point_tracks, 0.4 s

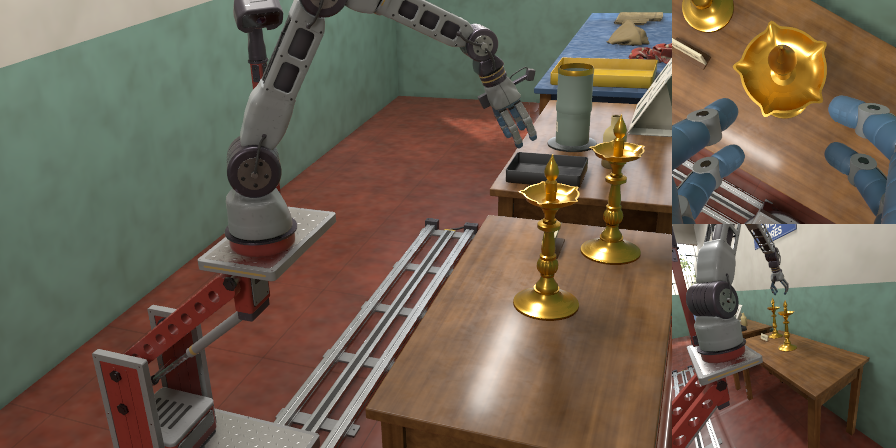R 442 -217 1907, 47 78 41, 12 40 -91, 60, tips 19 -38 146, 18 38 146, -18 38 146, -18 -38 146. Base. Camera 1844, -7 -91 -41
0: (499.4, 90.5, 1.858)
1: (513.4, 128.0, 1.944)
2: (524.4, 138.0, 1.871)
3: (0.019, -0.038, 0.146)
4: (0.018, 0.038, 0.146)
5: (-0.018, 0.038, 0.146)
6: (-0.018, -0.038, 0.146)
base: (0.000, 0.000, 0.000)

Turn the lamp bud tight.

0: (476.5, 94.1, 1.854)
1: (495.1, 129.1, 1.939)
2: (505.5, 139.4, 1.865)
3: (0.019, -0.038, 0.147)
